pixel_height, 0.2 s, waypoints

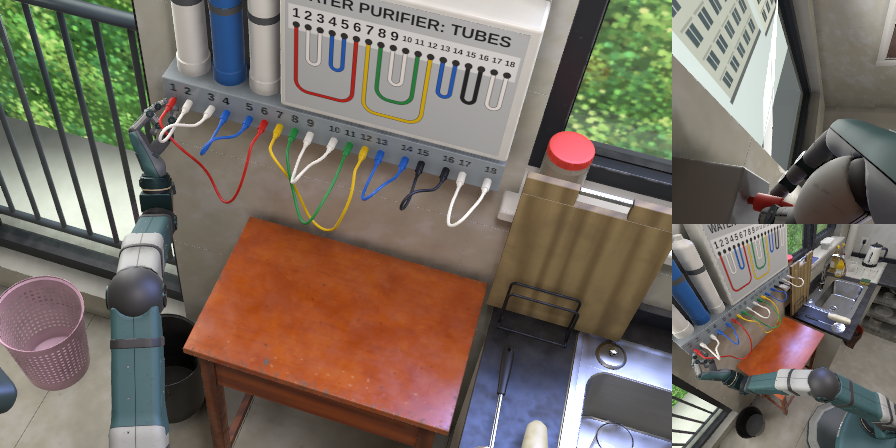R -287 1222 1281, 55 -59 59, -81 -53 23, 2, tips 15 35 124, 16 58 126, 6 45 63. Base. Camera 1649, 3 78 63, 100 -4 0

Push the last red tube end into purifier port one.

R169105425500497503498t505534484i507466481m500500500 B500500500
